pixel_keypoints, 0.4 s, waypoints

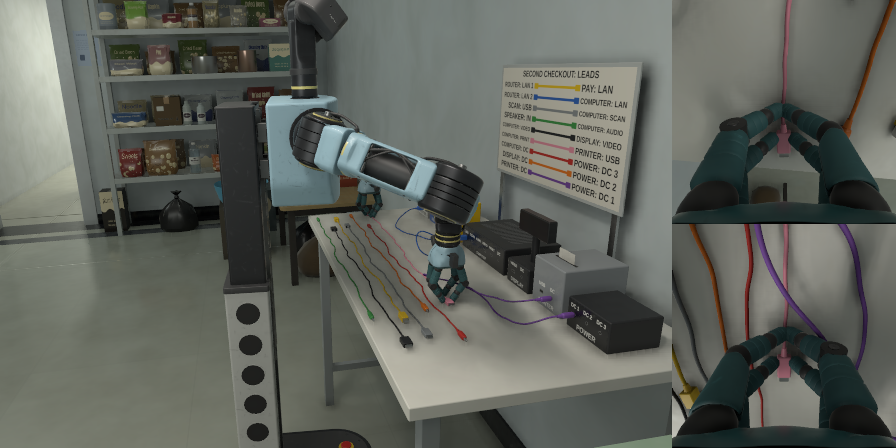R 268 172 1295, 2 94 33, 98 -8 17, 0, tips 19 -2 131, 19 7 132, -19 13 131, -19 -13 131. L 131 -42 2027, 4 97 25, -96 11 -27, 0, tips 18 3 131, 19 -6 132, -19 -13 130, -19 13 130. Base. Camera 560, -3 -96 -29

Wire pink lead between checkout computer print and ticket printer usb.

R590463467582536468593534469t500530477i500455459m500457465r500543466 L519392472517440472522439472t500469476i500544460m500542467r500458467 B500500500
